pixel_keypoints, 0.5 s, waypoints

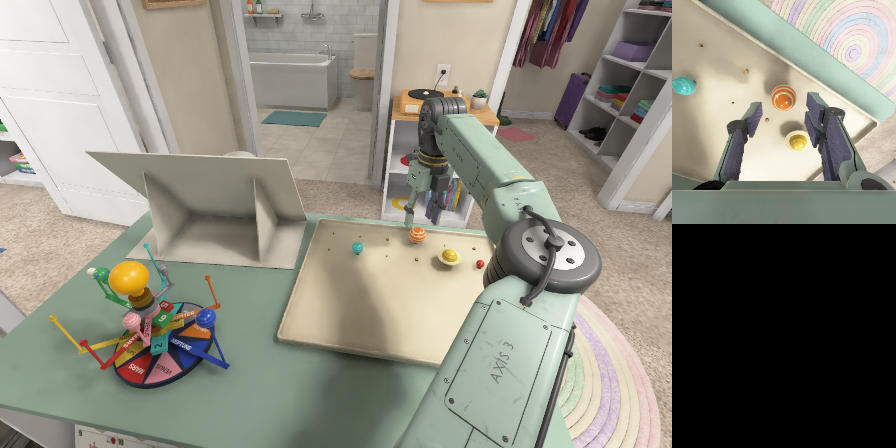R 207 -16 752, 0 79 61, 93 -22 28, 56. Base. Camera 531, 0 -79 -61

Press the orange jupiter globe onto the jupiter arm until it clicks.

R592432514569502513595491512 B500500500
